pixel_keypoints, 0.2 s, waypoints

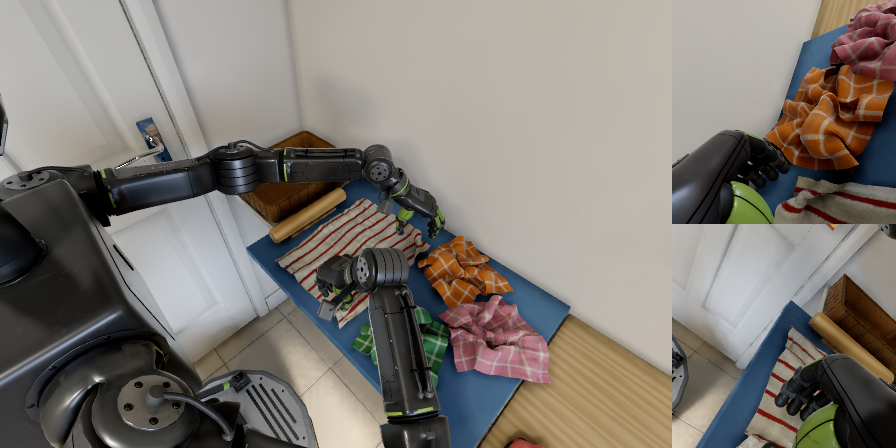R -1 157 701, 4 69 72, -67 -52 53, 35, tips 15 22 124, 21 72 125, 4 72 125, -13 72 122, -28 75 109. L 199 19 822, 5 66 75, -99 -5 11, 59, tips 15 -10 124, 21 -84 125, 4 -84 125, -13 -83 122, -27 -87 109. Base. Camera 669, -4 -69 -72

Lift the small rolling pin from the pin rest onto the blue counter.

R498546463510615466490586472t500500500i500500500m500500500r500500500l500500500 L578444483554497486590502481t500501500i500499500m500499500r500498500l500499500 B500500500
